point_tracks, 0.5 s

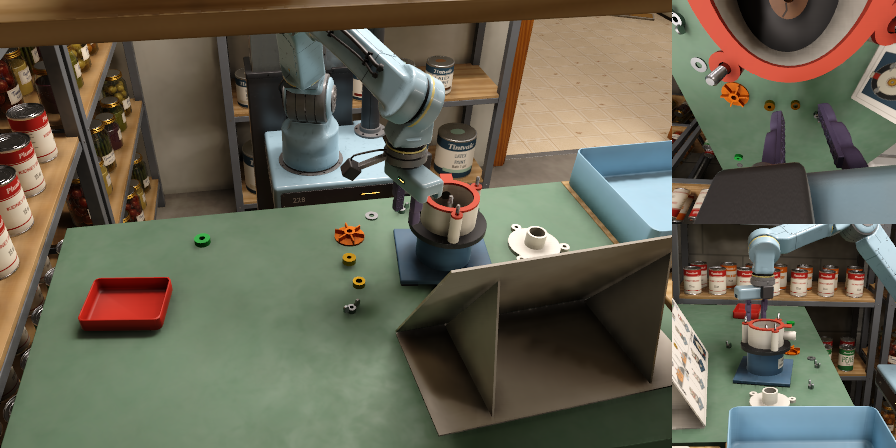R 108 -33 1002, -2 80 60, 50 53 -69, 35. Base. Camera 721, 1 -79 -61
0: (405.6, 140.8, 0.929)
1: (390.0, 195.6, 1.020)
2: (408.6, 212.1, 0.983)
base: (0.000, 0.000, 0.000)

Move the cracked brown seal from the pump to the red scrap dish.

0: (451.5, 107.6, 0.933)
1: (431.8, 164.9, 1.024)
2: (451.8, 180.3, 0.987)
